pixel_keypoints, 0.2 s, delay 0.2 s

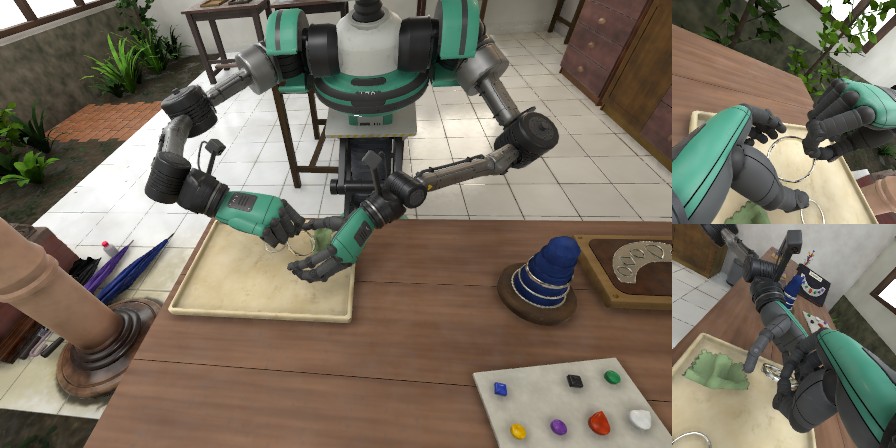R -86 24 576, 41 61 68, 89 -10 -44, 0, tips 18 41 106, 19 54 108, 6 45 63, -10 43 56, -22 42 51. L -65 42 583, -89 18 43, 14 -78 61, 79, tips 14 0 125, 21 -94 126, 4 -94 126, -13 -95 122, -27 -93 108. Base. Camera 515, -9 -71 -70

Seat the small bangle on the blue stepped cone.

R416453500t500503498i500497498m500500500r500500500l500500500 L522517502470500504458568499t500502500i500499500m500499500r500498500l500496499 B500500500
